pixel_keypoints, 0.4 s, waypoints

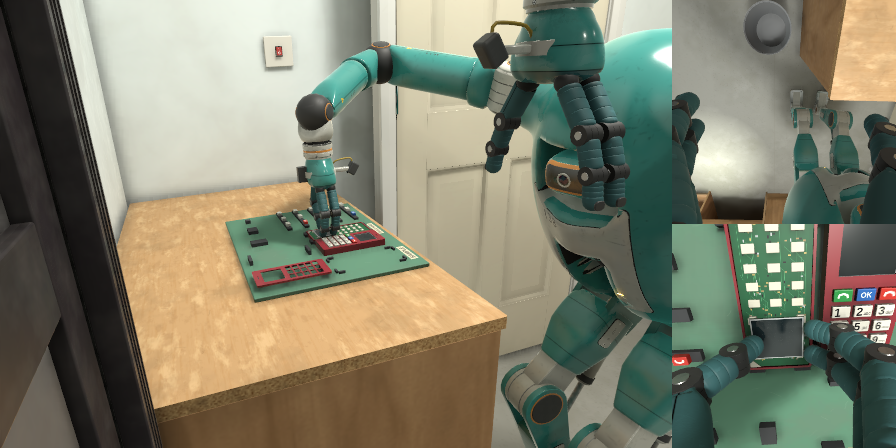R -25 5 946, 7 95 31, 34 27 -90, 32, tips 0 -25 145, 12 24 147, -12 24 147. L 203 -50 443, 5 94 34, -31 -31 90, 126, tips 0 75 145, 12 -74 147, -12 -74 147. Base. Camera 354, -5 -94 -33

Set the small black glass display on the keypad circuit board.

R483413497483491500491502494t500498501i500501500m500501500 L716229503656404502764448502 B500501500
